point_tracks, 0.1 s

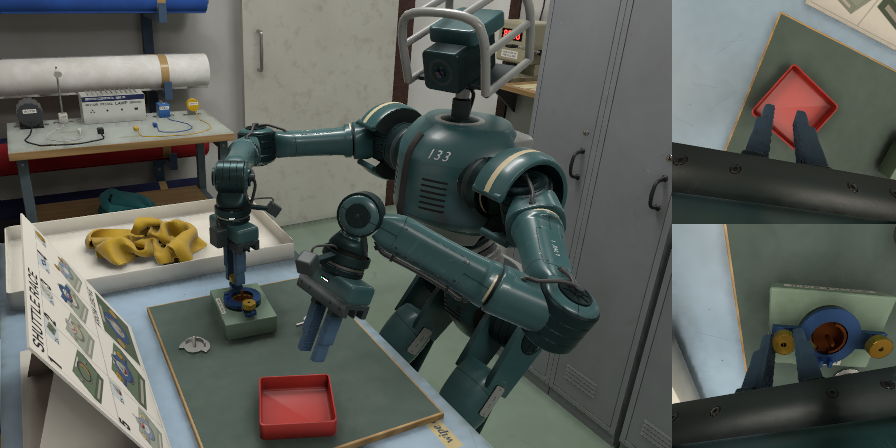R -202 104 1220, -3 93 38, 64 31 -70, 21. L -33 180 883, -33 93 16, -60 -34 73, 22. Base. Camera 659, 3 -92 -39
0: (232.3, 219.6, 1.174)
1: (229.0, 271.4, 1.234)
2: (239.9, 279.0, 1.205)
10: (339.6, 270.8, 0.865)
11: (303.8, 339.8, 0.899)
12: (320.5, 354.0, 0.868)
base: (0.000, 0.000, 0.000)

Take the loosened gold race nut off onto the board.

0: (232.5, 218.6, 1.173)
1: (230.5, 271.3, 1.230)
2: (239.0, 277.3, 1.207)
10: (339.7, 270.9, 0.865)
11: (303.9, 339.9, 0.899)
12: (320.6, 354.0, 0.868)
